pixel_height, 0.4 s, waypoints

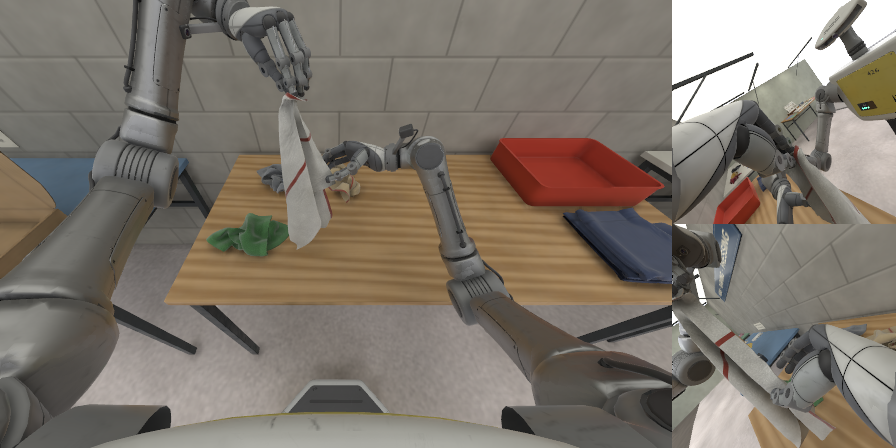R -25 329 457, -83 31 -47, -49 0 87, 32, tips 15 27 134, 25 75 136, 7 75 135, -11 76 131. L -74 140 441, 47 82 -33, -67 58 47, 0, tips 17 -39 135, 25 -54 136, 9 -55 137, -12 -51 131. Base. Head 0 49. Camera 622, 0 75 66, 100 0 0

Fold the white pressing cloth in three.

R333166300500500500501t500500500i500501499m500500500r500500499 L293087482t505462482i493522489m496514493r500499500 B500500500
